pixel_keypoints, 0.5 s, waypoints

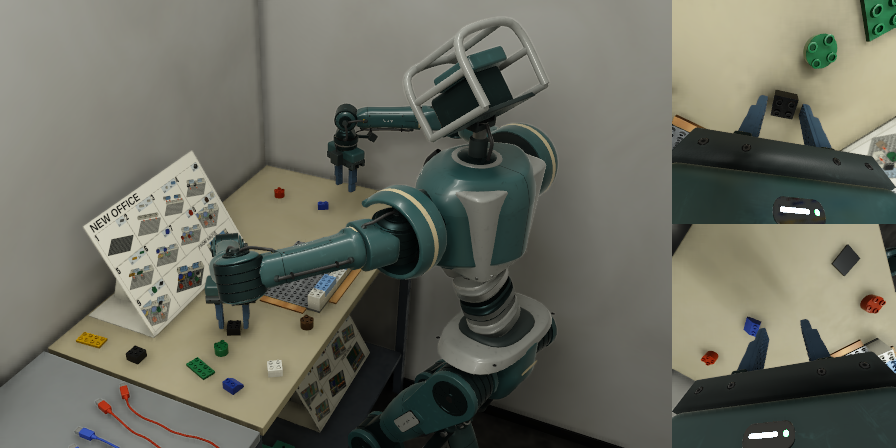R 27 -116 2090, 0 85 53, 65 41 -64, 46. L -237 229 1677, -1 85 53, -100 1 -3, 46. Base. Camera 1103, 1 -85 -52

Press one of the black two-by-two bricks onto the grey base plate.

R509383500 L394587502392649503404649502 B500500499
